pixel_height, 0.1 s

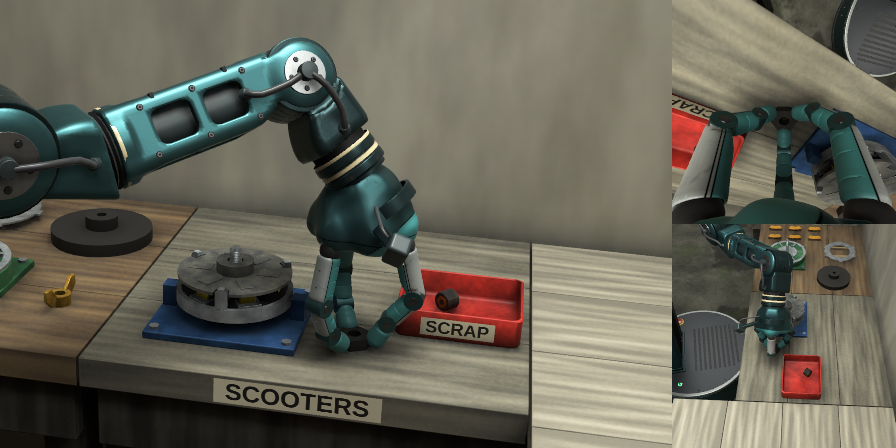R 42 474 935, 0 100 1, -97 0 22, 22, tips 0 -19 151, 17 10 152, -17 10 151. Base. Camera 489, 2 37 93, 100 -5 0

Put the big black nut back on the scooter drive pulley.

R354328017500500500485t500519490i475486484m524486485 B500500500
